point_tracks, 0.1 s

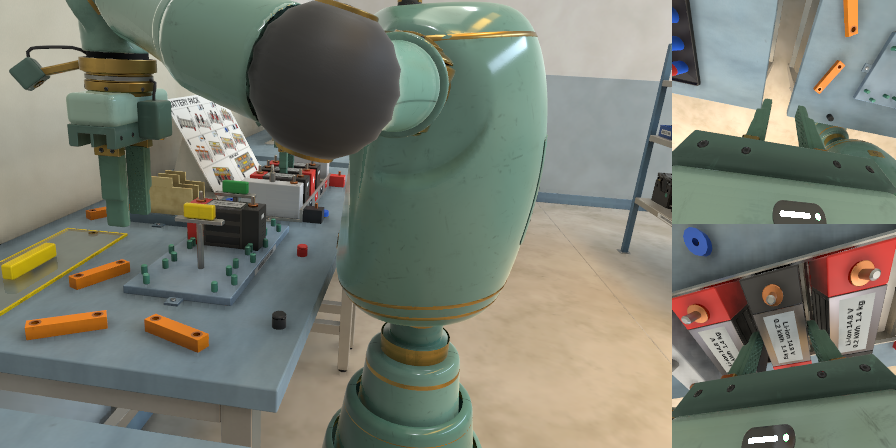R -138 -147 1459, -5 95 30, 15 -29 94, 63. L -217 -16 550, -5 95 31, 14 -30 94, 34. Base. Camera 397, 5 -95 -30
0: (286.8, 127.1, 1.423)
1: (282.0, 173.4, 1.420)
2: (289.2, 167.6, 1.498)
10: (119.8, 90.2, 0.513)
11: (141.1, 200.7, 0.576)
12: (114.9, 214.8, 0.525)
base: (0.000, 0.000, 0.000)

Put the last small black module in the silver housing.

0: (287.1, 125.6, 1.422)
1: (282.0, 172.3, 1.415)
2: (289.8, 165.9, 1.501)
10: (120.1, 89.9, 0.513)
11: (141.3, 200.5, 0.576)
12: (115.1, 214.5, 0.525)
